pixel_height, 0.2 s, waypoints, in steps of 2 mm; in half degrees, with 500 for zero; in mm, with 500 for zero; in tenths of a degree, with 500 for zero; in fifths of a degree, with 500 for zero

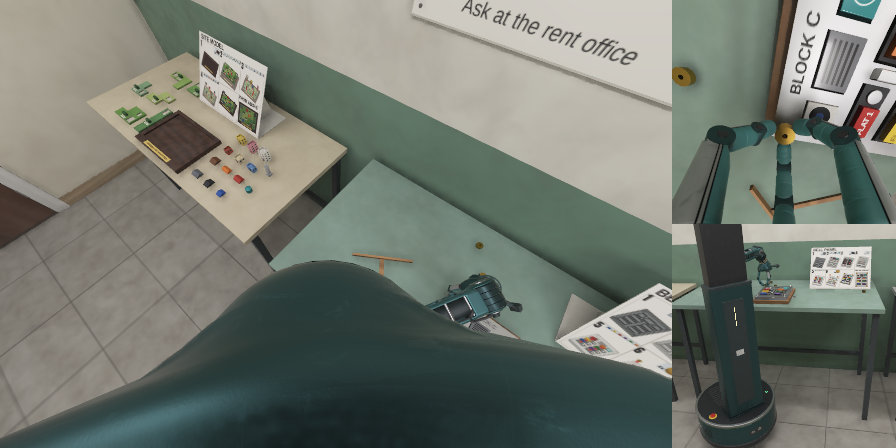R 398 796 150, 0 100 0, -85 0 -53, 24, tips 0 -20 151, 18 11 152, -17 10 152. Base. Head -7 62. Camera 1707, 0 88 47, 100 0 0

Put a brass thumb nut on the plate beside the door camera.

R461299455500500500505t500498501i501501500m496502501 B500500500
